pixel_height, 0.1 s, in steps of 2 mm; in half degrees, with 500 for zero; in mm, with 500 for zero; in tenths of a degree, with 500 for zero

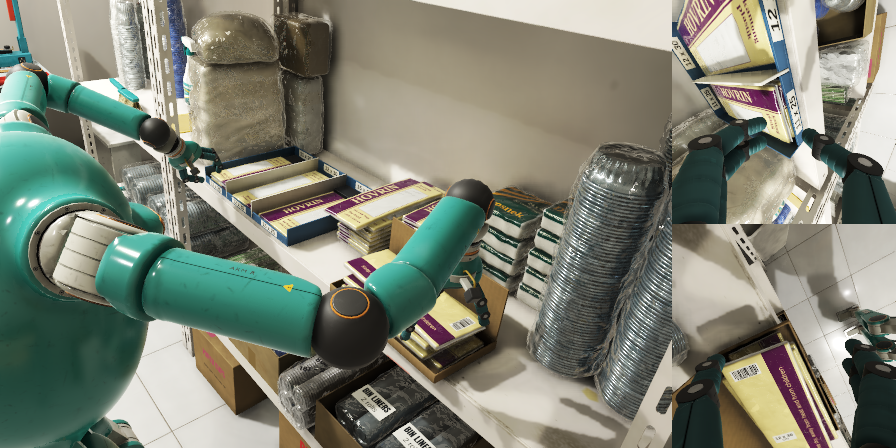R 216 594 713, 0 100 2, -97 0 -23, 126, tips 0 -75 146, 12 74 146, -12 74 146. L -329 647 1389, 38 71 60, -76 60 -23, 38, tips 0 28 146, 12 -27 147, -12 -27 147. Base. Camera 1564, 3 50 87, 100 -5 0

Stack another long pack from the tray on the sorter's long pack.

R443322485t500500500i500500501m500500500 L209171466480498508502t500501500i500499500m500499500 B500500500
